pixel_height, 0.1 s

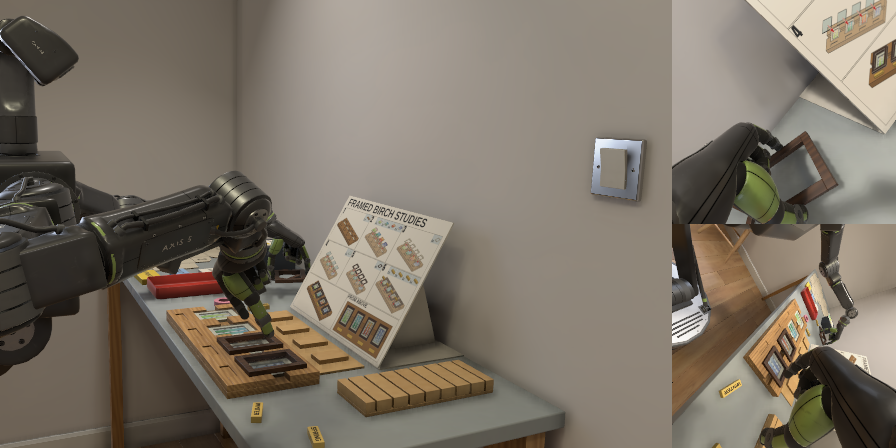R -110 296 941, 36 91 22, -50 0 86, 47, tips 15 4 125, 15 90 126, 6 43 74, -10 41 66, -21 39 60. L -108 407 1689, 2 100 2, -99 2 -12, 51, tips 15 -4 125, 15 -94 126, 6 -45 63, -10 -42 56, -22 -41 51. Base. Camera 461, 0 16 99, 100 -3 0

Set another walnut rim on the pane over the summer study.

R253318165t500500500i500499500m500500500r500500500l500500500 L270272060499520501485t500489500i500511501m500500499r500499499l500500500 B500500500
